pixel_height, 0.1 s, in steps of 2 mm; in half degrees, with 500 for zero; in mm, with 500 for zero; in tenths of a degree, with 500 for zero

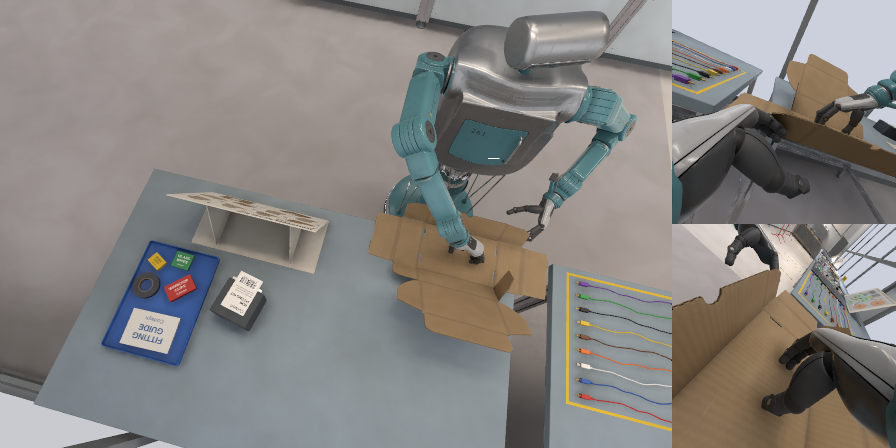R 452 1177 403, -3 100 0, 94 3 -33, 55, tips 15 12 125, 21 82 126, 4 82 126. L 643 1171 512, -91 40 -8, -8 1 100, 71, tips 15 -4 124, 21 -90 125, 4 -90 125. Base. Camera 2056, 3 92 40, 100 -3 0

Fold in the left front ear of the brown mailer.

R459253434502499503501t500500500i501503500m500499500 L512231447496511500501t500500500m500500500 B500500500
